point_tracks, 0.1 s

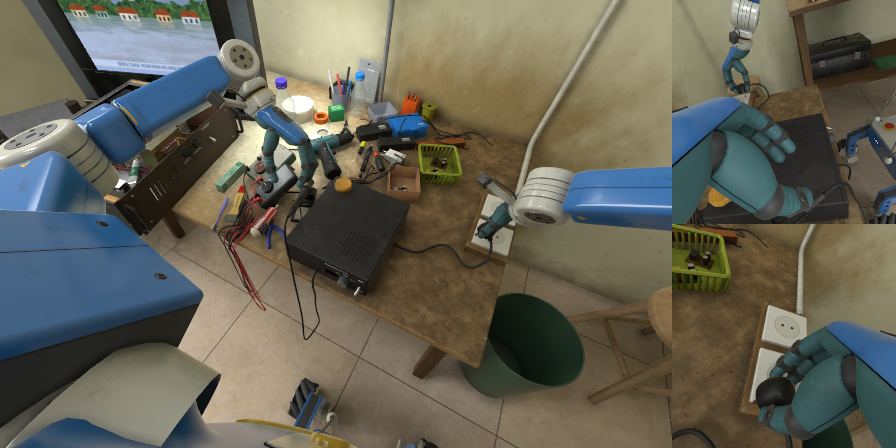R 340 12 682, -27 54 79, 75 -40 53, 27, tips 15 25 124, 25 67 126, 6 66 125. L -98 -93 623, -7 90 43, -98 -14 12, 40, tips 15 -19 124, 24 -75 126, 7 -74 126. Base. Camera 1213, 0 -63 -78
0: (529.2, 194.9, 0.587)
1: (482.4, 232.5, 0.670)
2: (492.6, 224.0, 0.695)
3: (0.015, 0.025, 0.124)
4: (0.025, 0.067, 0.126)
5: (0.006, 0.066, 0.125)
10: (287.3, 115.3, 0.571)
11: (272.8, 175.6, 0.627)
12: (301.3, 179.1, 0.619)
13: (0.015, -0.019, 0.124)
14: (0.024, -0.075, 0.126)
15: (0.007, -0.074, 0.126)
base: (0.000, 0.000, 0.000)

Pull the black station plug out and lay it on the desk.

0: (525.0, 202.6, 0.586)
1: (476.4, 237.3, 0.667)
2: (481.2, 230.6, 0.687)
3: (0.017, 0.052, 0.115)
4: (0.022, 0.053, 0.122)
5: (0.006, 0.054, 0.120)
10: (287.2, 115.3, 0.571)
11: (272.7, 175.5, 0.627)
12: (301.2, 179.1, 0.619)
13: (0.015, -0.018, 0.124)
14: (0.024, -0.075, 0.125)
